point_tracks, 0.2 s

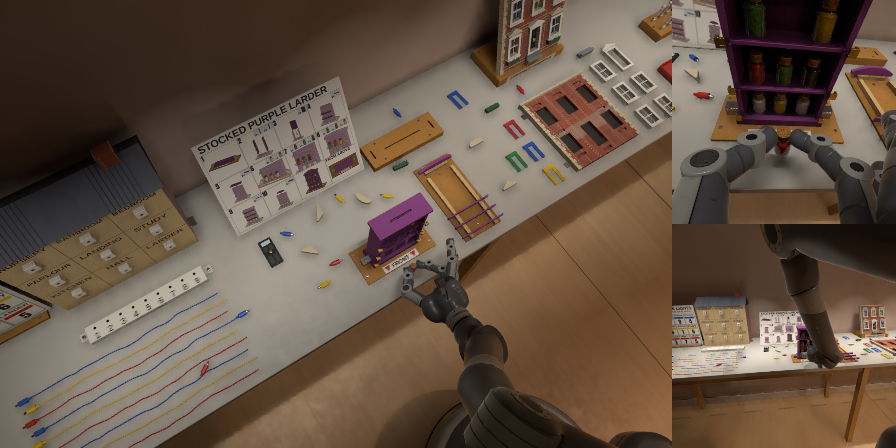R 207 118 1272, -40 -54 74, 88 -45 14, 12, tips 0 -19 176, 30 108 170, 0 16 178, -30 112 168. Base. Camera 1300, 0 -39 -92
0: (441.5, 299.7, 1.184)
1: (410.2, 272.0, 1.270)
2: (420.7, 266.2, 1.275)
3: (0.000, -0.019, 0.176)
4: (0.030, 0.108, 0.170)
5: (0.000, 0.016, 0.178)
6: (-0.030, 0.112, 0.168)
base: (0.000, 0.000, 0.000)

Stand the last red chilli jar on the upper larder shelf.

0: (441.8, 299.0, 1.180)
1: (412.4, 270.1, 1.268)
2: (419.0, 266.5, 1.271)
3: (0.000, -0.016, 0.175)
4: (0.030, 0.106, 0.170)
5: (0.000, 0.011, 0.176)
6: (-0.030, 0.113, 0.167)
